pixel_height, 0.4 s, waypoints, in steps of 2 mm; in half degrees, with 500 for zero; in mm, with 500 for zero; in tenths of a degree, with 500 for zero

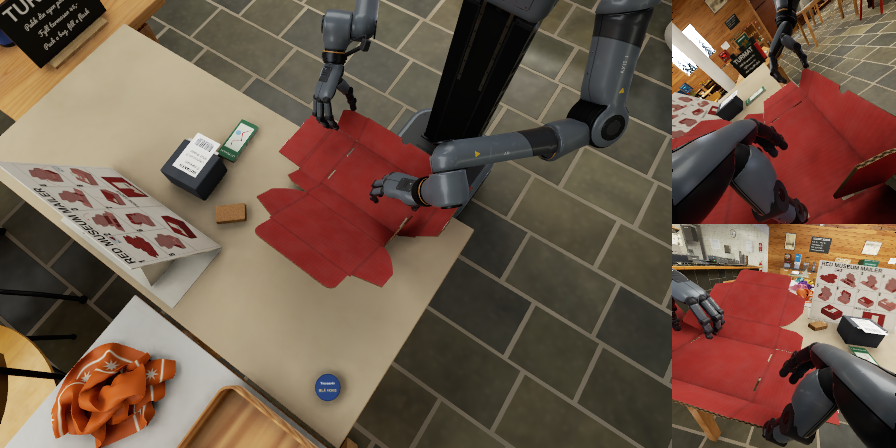R -20 951 675, 36 88 -32, -68 0 -74, 62, tips 17 7 124, 27 86 125, 6 87 124, -16 87 121. L 119 959 430, 0 100 1, 85 0 -52, 76, tips 17 -1 123, 28 -93 125, 6 -93 125, -17 -93 121. Base. Camera 1821, -4 93 35, 100 4 0

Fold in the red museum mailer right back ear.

R346124418479530482501t500501500i500499500m500500500r500500500 L395205407500500500500t500499500i500500500r500501500 B500500500
